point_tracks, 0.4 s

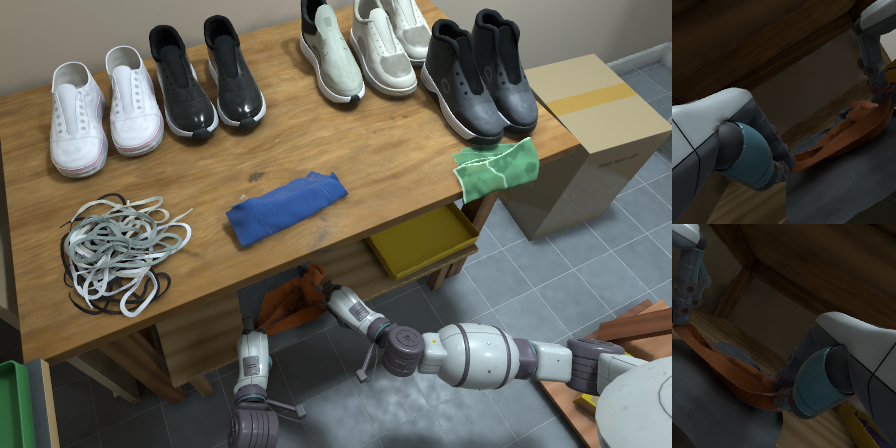R -26 198 1160, -44 3 90, -50 -84 -22, 0, tips 18 46 153, 31 59 154, 5 62 154. L -189 273 1106, -13 -9 99, 15 98 11, 0, tips 15 -51 153, 29 -62 154, 6 -74 153. Base. Camera 1495, 1 -56 -83
0: (346.7, 307.6, 1.053)
1: (326.7, 304.1, 1.163)
2: (322.8, 297.8, 1.158)
3: (0.018, 0.046, 0.153)
4: (0.031, 0.059, 0.154)
5: (0.005, 0.062, 0.154)
10: (255.2, 353.8, 0.988)
11: (257.8, 339.4, 1.107)
12: (256.4, 331.5, 1.105)
13: (0.015, -0.051, 0.153)
14: (0.029, -0.062, 0.154)
15: (0.006, -0.074, 0.153)
base: (0.000, 0.000, 0.000)

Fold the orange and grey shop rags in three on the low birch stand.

0: (345.9, 311.5, 1.070)
1: (326.3, 307.7, 1.180)
2: (322.4, 301.4, 1.176)
3: (0.023, 0.065, 0.147)
4: (0.029, 0.049, 0.149)
5: (0.006, 0.058, 0.152)
10: (253.8, 355.2, 1.010)
11: (256.5, 340.9, 1.129)
12: (255.2, 333.2, 1.127)
13: (0.023, -0.068, 0.147)
14: (0.028, -0.049, 0.149)
